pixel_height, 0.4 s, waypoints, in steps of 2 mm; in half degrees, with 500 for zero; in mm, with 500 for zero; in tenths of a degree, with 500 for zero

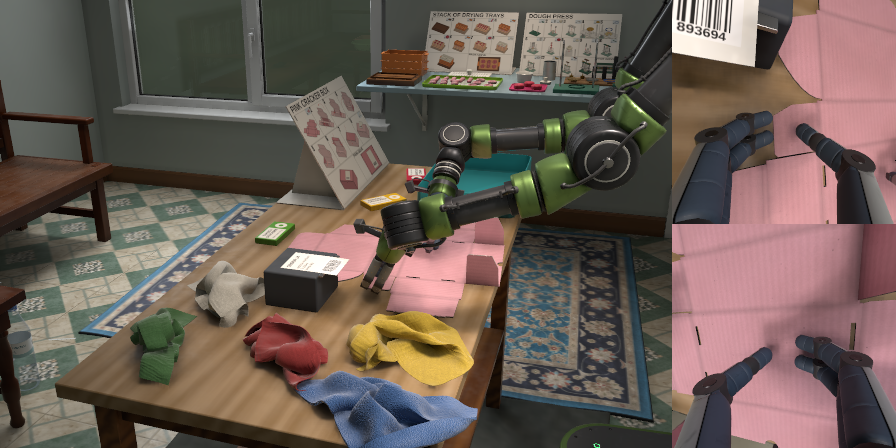R 195 663 1538, -22 96 -19, 20 23 95, 24, tips 0 -22 145, 12 21 147, -12 19 144. L 64 661 1368, -32 86 39, 36 -27 89, 24, tips 0 22 145, 12 -21 147, -12 -18 145. Base. Camera 1466, -1 37 93, 100 2 0

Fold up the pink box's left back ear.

R429245399499500503515t500500500i500501499m500530506 L376272403500500500502t500500500i500500500m500495503 B500500501
